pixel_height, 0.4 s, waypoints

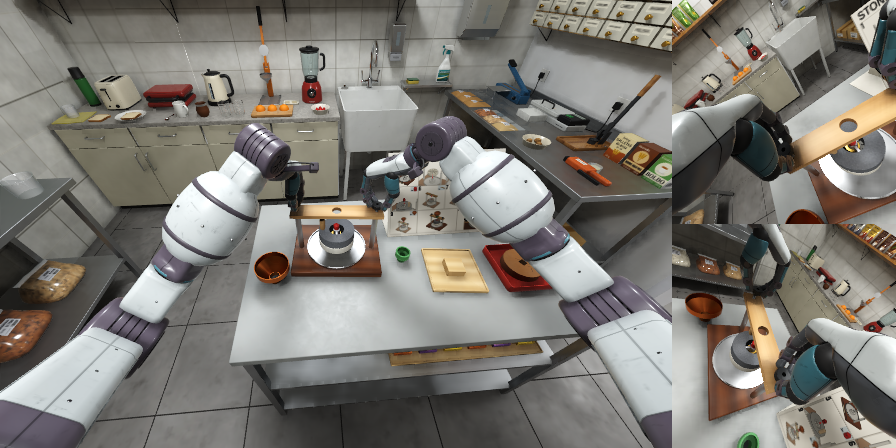R 123 465 573, 0 100 -1, -77 0 64, 19, tips 21 38 153, 34 78 155, 9 76 155. L -121 462 576, 0 100 1, -1 1 -100, 18, tips 22 -38 152, 34 -78 154, 9 -76 154. Base. Head 1 44. Camera 688, 0 69 72, 100 0 0

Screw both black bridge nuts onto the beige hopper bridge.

R377202220500500500485t501517495i498491497m500493496 L294201223499500500485t501486496i498508497m500507498 B500500500
